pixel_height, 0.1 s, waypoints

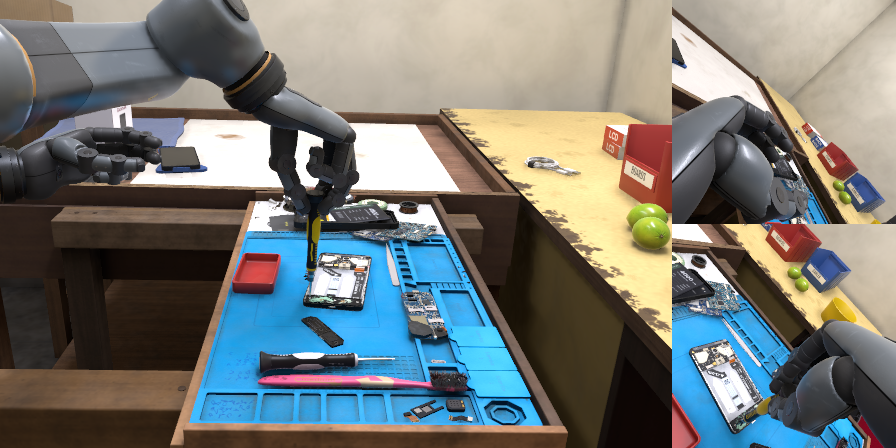R -18 223 655, 5 100 3, 93 -6 36, 4, tips 17 35 123, 24 55 125, 6 56 124, -14 43 56. L -231 202 741, 100 6 -6, -6 5 -100, 42, tips 17 -17 124, 26 -76 124, 6 -75 124, -13 -41 66. Camera 353, 1 36 93, 100 -3 0

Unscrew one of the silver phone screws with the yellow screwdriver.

R313202126500431501496t501510497i500495498m500494497r500500500 L141156150500501501500t500500500i500500500m500500500r500500500
